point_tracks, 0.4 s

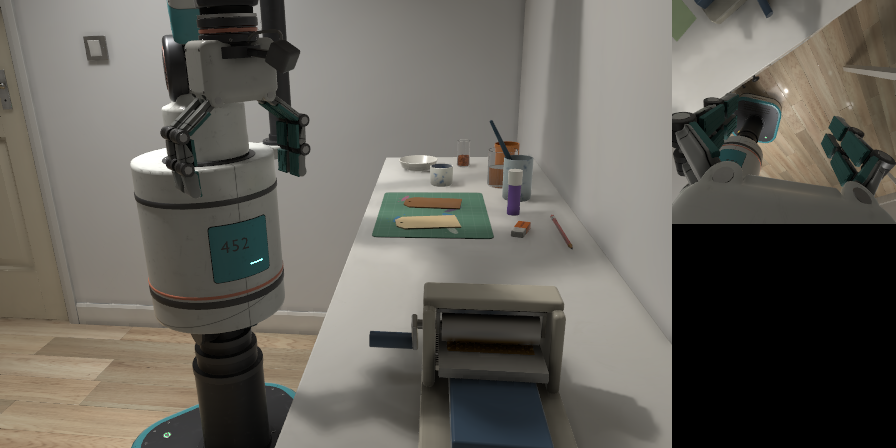R -108 -48 658, 4 95 32, -81 22 -54, 120. Camera 361, -4 -95 -32
0: (232.0, 75.5, 0.620)
1: (293.7, 171.5, 0.696)
2: (184.9, 193.4, 0.621)

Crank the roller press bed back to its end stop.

0: (233.3, 90.5, 0.624)
1: (294.5, 184.2, 0.701)
2: (186.6, 207.4, 0.625)
